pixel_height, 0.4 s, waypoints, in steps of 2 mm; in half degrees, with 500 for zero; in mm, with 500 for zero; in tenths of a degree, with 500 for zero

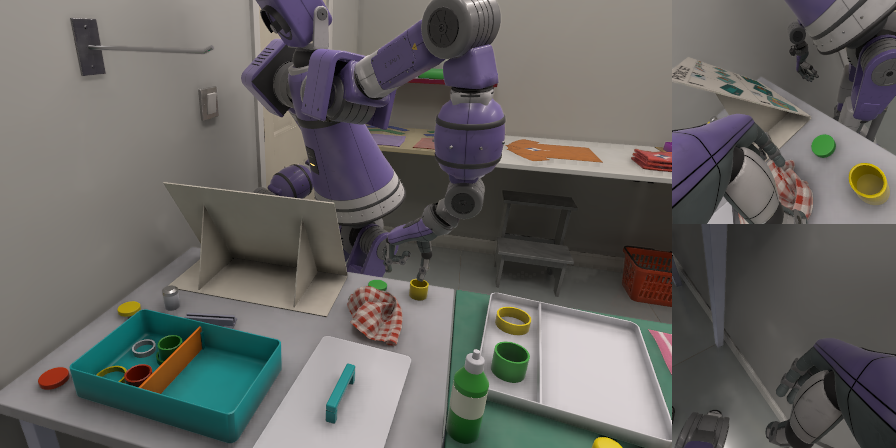R -224 704 1272, 40 91 4, -91 40 -8, 30, tips 15 24 124, 21 69 126, 4 69 125, -12 70 122. L 157 465 830, 0 100 0, 88 0 -47, 36, tips 15 -11 124, 15 -82 126, 7 -43 74, -10 -40 66. Base. Camera 1388, 1 40 92, 100 -2 0

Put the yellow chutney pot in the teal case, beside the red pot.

R261264342t500500500i500500500m500499500r500500500 L418261459501534499501t500500500i500499500m500500500r500500499 B500500501
